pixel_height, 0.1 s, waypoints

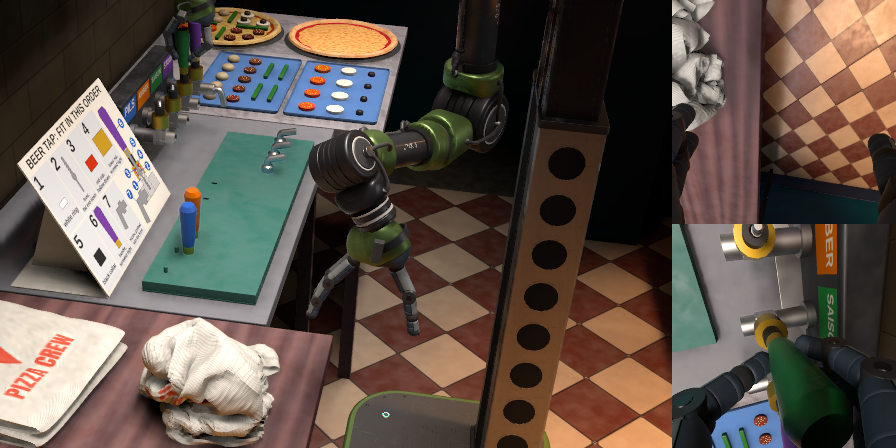R -296 793 2121, -22 97 4, -96 -23 17, 16, tips 0 -17 145, 12 17 146, -12 16 147. L 89 827 1180, -12 98 -15, 99 10 -13, 126, tips 0 75 145, 12 -74 147, -12 -74 147. Base. Camera 994, 3 50 87, 100 -6 0

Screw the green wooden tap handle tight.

R184053201500566500486t500514494i500490496m500488495 L363315167501500499500 B500500500
